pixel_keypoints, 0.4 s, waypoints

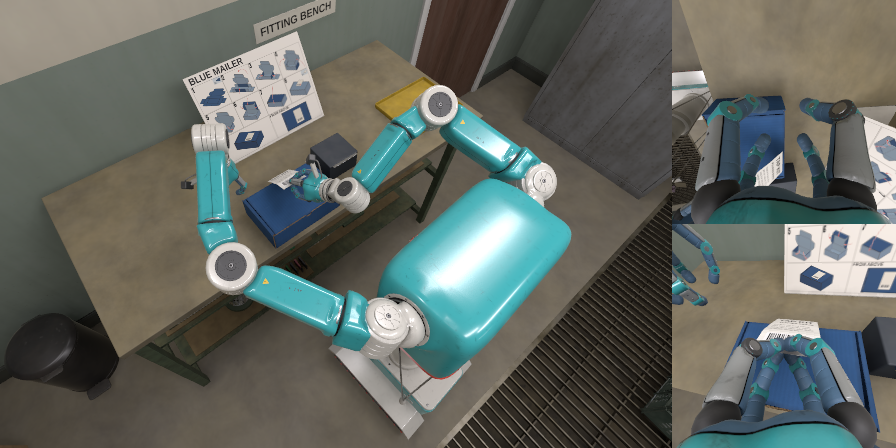R -116 -117 1015, -73 -23 65, 64 13 76, 0, tips 0 -6 122, 7 0 122, 0 7 123, -7 0 123. L -297 -92 978, -12 42 90, -99 -14 -7, 50, tips 0 32 123, 31 0 123, 0 -32 123, -32 0 123. Base. Camera 1820, 3 -52 -85

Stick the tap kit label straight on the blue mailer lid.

R490457522457445521462448520t500507496i488500493m500488493r514502492 L406394545398429540425435541t500500501i500500500m500500501r499500500 B500500500
